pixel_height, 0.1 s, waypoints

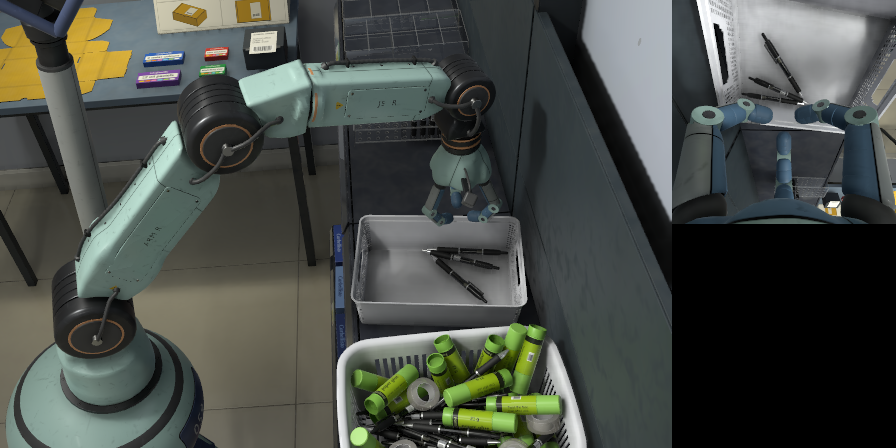R 130 879 911, 1 100 -1, -88 1 47, 28, tips 0 -22 133, 19 11 133, -19 11 133. Base. Camera 1012, -6 69 72, 100 8 0

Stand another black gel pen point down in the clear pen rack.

R459224117500499500494t500503500i498499500m503499500 B500500500
